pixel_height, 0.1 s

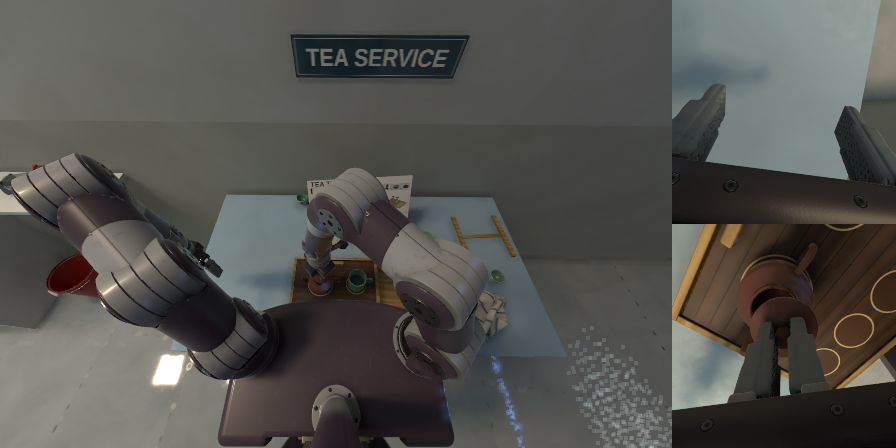R -50 746 277, 0 100 0, 69 0 -72, 14. L -439 711 280, 1 100 -1, -97 1 24, 94. Base. Head 0 57. Camera 908, 0 84 54, 100 0 0

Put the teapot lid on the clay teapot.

R319273143500500500493 L203268197 B500500500
